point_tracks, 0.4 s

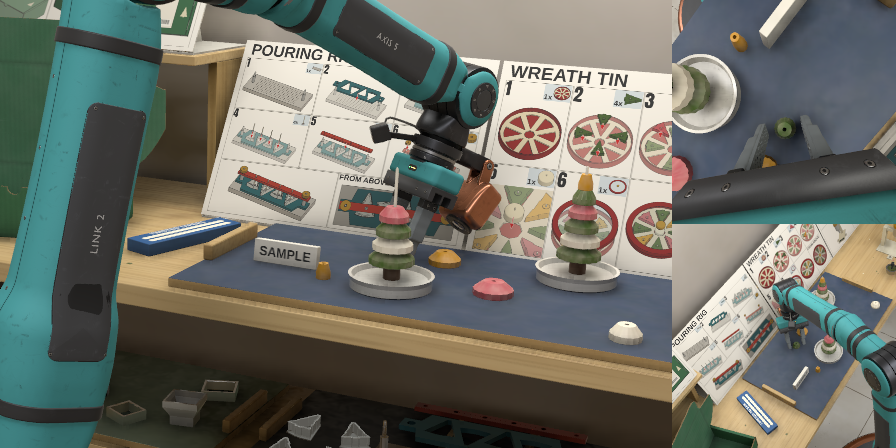R 81 30 1516, -38 92 4, -49 -24 84, 46. Camera 432, 4 -97 -25
0: (428.9, 163.2, 1.511)
1: (408.1, 251.6, 1.489)
2: (382.2, 239.2, 1.544)

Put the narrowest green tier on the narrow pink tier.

0: (428.5, 164.7, 1.512)
1: (403.3, 251.0, 1.499)
2: (386.1, 242.7, 1.535)
